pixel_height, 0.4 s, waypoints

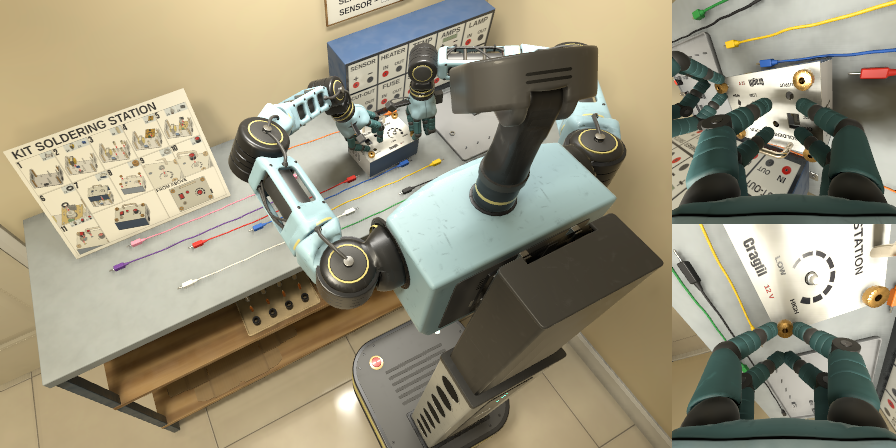R 182 874 857, 8 100 2, -18 -1 98, 12, tips 19 -12 131, 19 15 131, -19 6 130, -19 -6 130. L 45 870 833, 47 87 17, -82 50 -28, 24, tips 19 20 131, 19 -20 131, -19 -19 131, -19 20 131. Base. Camera 963, -4 84 54, 100 5 0

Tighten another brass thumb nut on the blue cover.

R417134087499624500488t500509497i500487495m500490495r500509496 L369141081499501500518t501518504i500500500m500500500r500519503 B500500500
